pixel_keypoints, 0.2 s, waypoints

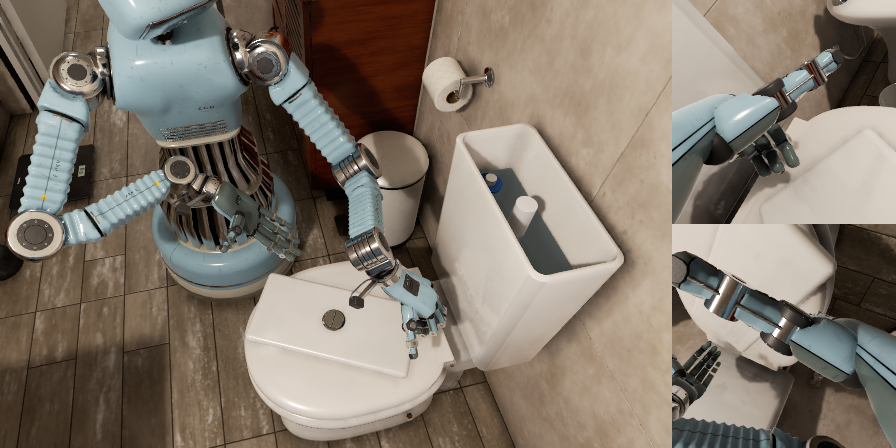R -113 -4 1097, 91 -7 -41, 36 62 69, 108, tips 123 35 39, 30 204 87, 4 217 92, -19 206 87, -43 176 76. L 158 216 1093, -26 53 81, -93 -36 -6, 0, tips 112 -93 55, 25 -106 127, 6 -111 125, -11 -116 122, -30 -152 106. Camera 1083, 1 -61 -80

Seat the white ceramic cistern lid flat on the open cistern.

R402501503434468503459523502t500499500m500500500r500500500l500500500 L579620494553646497563655496t500500500i500500500m501500501r500500500l502498498
